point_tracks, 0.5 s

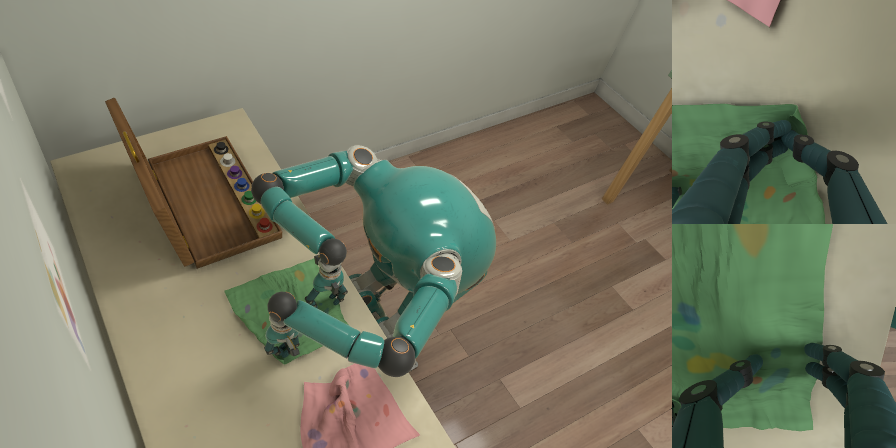R -33 228 1785, -11 66 75, 88 -29 38, 46, tips 0 -32 146, 12 30 147, -12 31 147. L -147 348 1681, -6 62 78, -89 31 -32, 0, tips 0 6 144, 12 -1 146, -12 -2 146. Base. Camera 1554, 8 -62 -78
0: (327.8, 276.8, 1.696)
1: (313.7, 305.0, 1.772)
2: (333.6, 297.4, 1.798)
3: (0.000, -0.032, 0.146)
4: (0.012, 0.030, 0.147)
5: (-0.012, 0.031, 0.147)
10: (281.4, 328.2, 1.587)
11: (278.2, 350.9, 1.678)
12: (284.9, 348.1, 1.684)
13: (0.000, 0.006, 0.144)
14: (0.012, -0.001, 0.146)
15: (-0.012, -0.002, 0.146)
base: (0.000, 0.000, 0.000)

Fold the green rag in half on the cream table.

0: (327.6, 277.6, 1.699)
1: (312.8, 306.0, 1.775)
2: (333.7, 298.1, 1.802)
4: (0.012, 0.035, 0.149)
5: (-0.012, 0.033, 0.147)
10: (278.7, 331.5, 1.583)
11: (275.7, 354.3, 1.673)
12: (282.4, 351.6, 1.679)
13: (0.000, 0.003, 0.143)
14: (0.012, 0.001, 0.145)
15: (-0.012, 0.002, 0.145)
